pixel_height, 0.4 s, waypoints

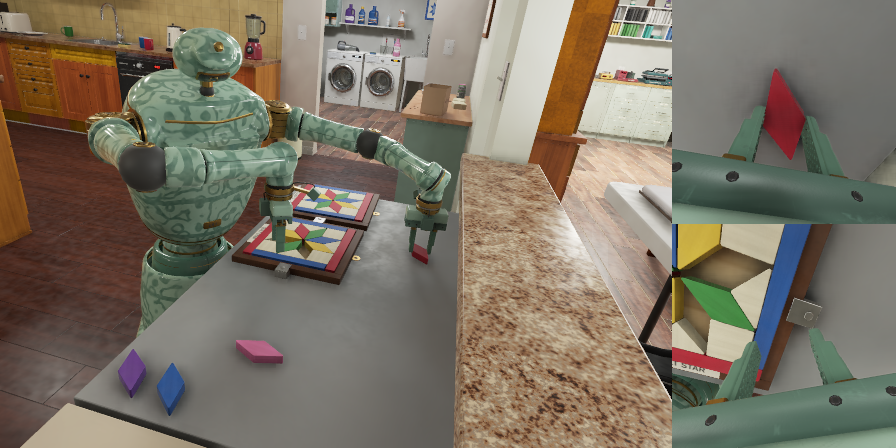R -103 511 949, 0 100 0, 28 0 -96, 53. L 288 568 1074, 0 100 0, 100 0 -9, 40. Base. Camera 592, 4 43 90, 100 -8 0

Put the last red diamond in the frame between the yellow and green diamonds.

R256263080499539500500 L420239050500500500490 B500500500
